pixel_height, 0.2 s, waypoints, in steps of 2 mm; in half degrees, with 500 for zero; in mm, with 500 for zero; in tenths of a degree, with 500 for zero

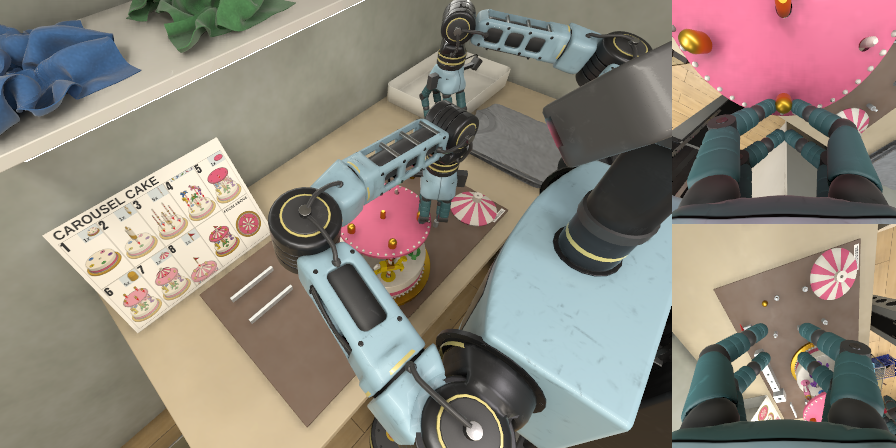R 229 546 757, 0 100 0, 48 0 -88, 31, tips 18 -24 131, 19 24 131, -19 24 131, -19 -24 131. L 168 590 479, 1 100 -1, 17 1 99, 13, tips 19 14 131, 19 -15 131, -19 -6 128, -19 7 128. Base. Camera 1664, -5 79 61, 100 6 0

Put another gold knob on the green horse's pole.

R439115559500500500501t500500500i500500500m500500500r500500500 L430215534500500500487t500492497i500512495m500504498r500497498 B500500500
